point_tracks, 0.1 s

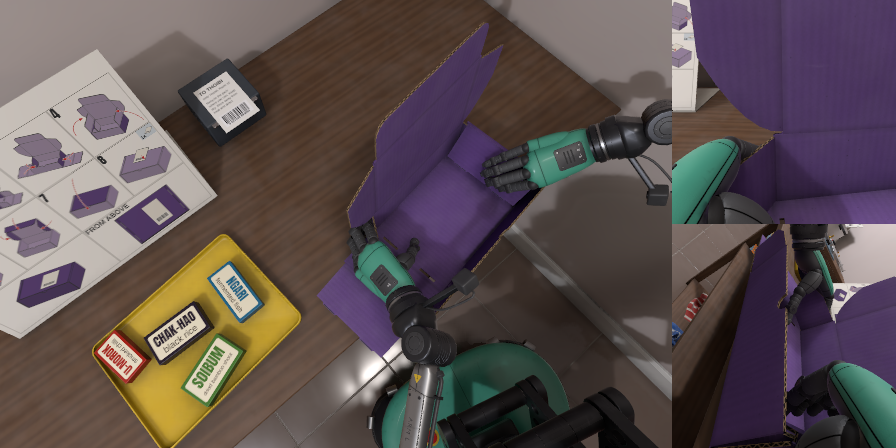R 320 -85 697, -24 0 97, -89 40 -22, 39, tips 16 26 127, 21 73 127, 4 87 126, -12 96 122, -27 97 106. L 96 24 696, 23 -39 89, 82 57 4, 76, tips 33 -5 125, 21 -97 126, 4 -95 125, -12 -92 122, -27 -91 108. Base. Camera 1449, -3 -31 -95
0: (565.9, 166.6, 0.580)
1: (524.0, 170.0, 0.703)
2: (498.2, 182.3, 0.690)
3: (0.016, 0.026, 0.127)
4: (0.021, 0.073, 0.127)
5: (0.004, 0.087, 0.126)
6: (-0.012, 0.096, 0.122)
7: (-0.027, 0.097, 0.106)
10: (379.9, 268.8, 0.589)
11: (409.5, 251.3, 0.698)
12: (366.5, 221.0, 0.694)
13: (0.033, -0.005, 0.125)
14: (0.021, -0.097, 0.126)
15: (0.004, -0.095, 0.125)
16: (-0.012, -0.092, 0.122)
17: (-0.027, -0.091, 0.108)
base: (0.000, 0.000, 0.000)

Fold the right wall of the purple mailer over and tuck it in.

0: (555.5, 155.5, 0.583)
1: (510.6, 169.0, 0.703)
2: (502.4, 174.4, 0.699)
3: (0.019, 0.065, 0.107)
4: (0.020, 0.039, 0.114)
5: (0.004, 0.055, 0.120)
6: (-0.012, 0.081, 0.122)
7: (-0.027, 0.083, 0.110)
10: (379.8, 270.5, 0.598)
11: (409.6, 255.3, 0.709)
12: (363.8, 222.6, 0.704)
13: (0.015, 0.003, 0.125)
14: (0.021, -0.095, 0.126)
16: (-0.012, -0.091, 0.122)
17: (-0.028, -0.093, 0.108)
